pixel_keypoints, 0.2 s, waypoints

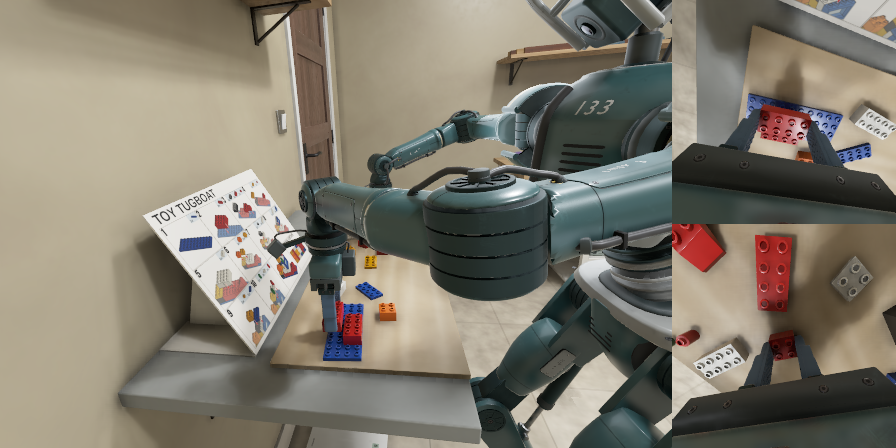R 146 19 1066, 7 94 33, -86 -11 50, 31. L -5 156 592, 7 95 31, 10 -32 94, 63. Base. Camera 401, -7 -94 -32

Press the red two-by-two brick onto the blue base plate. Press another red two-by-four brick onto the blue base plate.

R543453500550509502539506497 L491536502498614493494648512
